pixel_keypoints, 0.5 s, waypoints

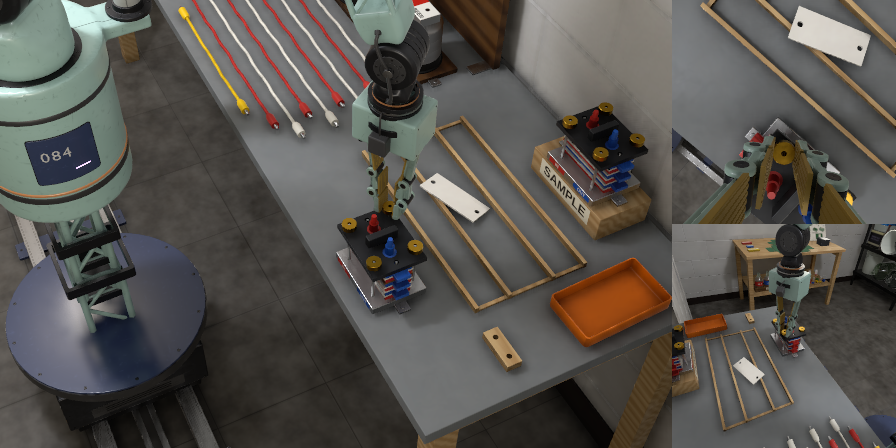R 97 -41 1749, 1 66 75, 86 38 -34, 24. Base. Camera 1428, -1 -66 -75

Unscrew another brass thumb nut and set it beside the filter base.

R552347480543414482556430480 B500500500
